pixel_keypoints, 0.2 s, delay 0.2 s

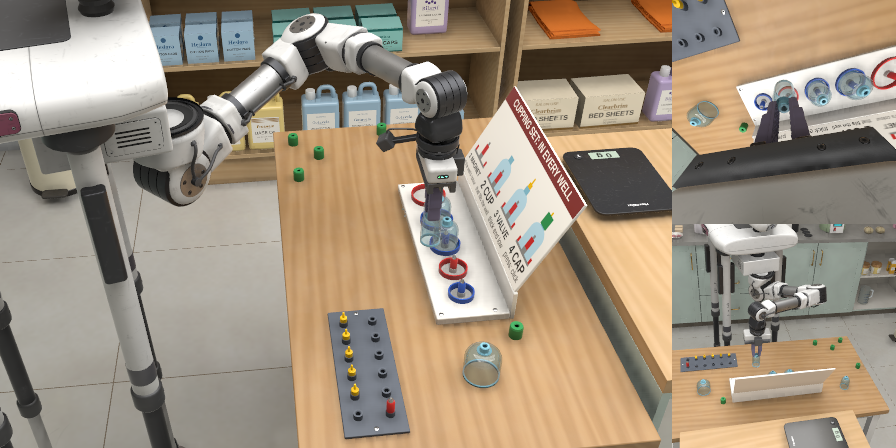R 167 -25 1385, 1 79 61, -9 -61 79, 15. Base. Camera 991, -2 -79 -61

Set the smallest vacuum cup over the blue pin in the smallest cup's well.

R632434473628529476624512473 B500500500
